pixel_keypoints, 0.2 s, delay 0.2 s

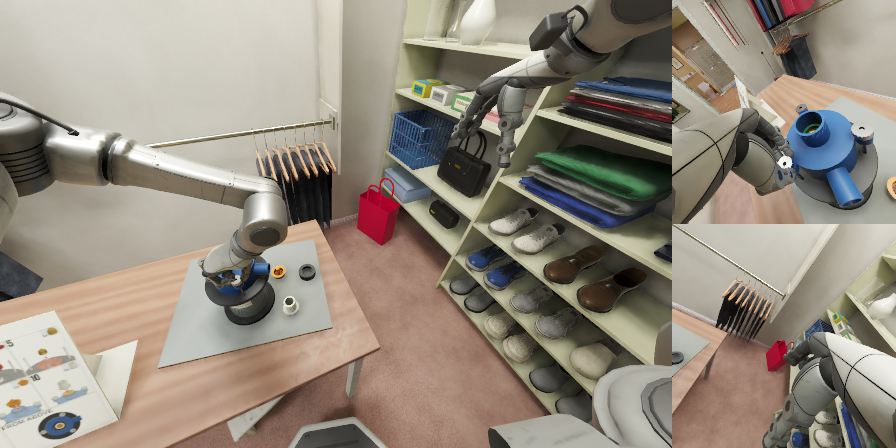R 261 -145 409, 0 74 68, -13 -67 73, 104, tips 9 -10 133, 25 112 135, 7 113 135, -11 113 131. L -244 132 547, -4 68 73, 99 -8 13, 15, tips 16 -35 134, 25 -64 135, 7 -68 136, -11 -45 62. Base. Camera 700, 0 -73 -68

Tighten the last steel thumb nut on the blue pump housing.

R676262498663404498622362498 L382537494401585482397576508t500490497i500504498m499507497r500499498 B500500500
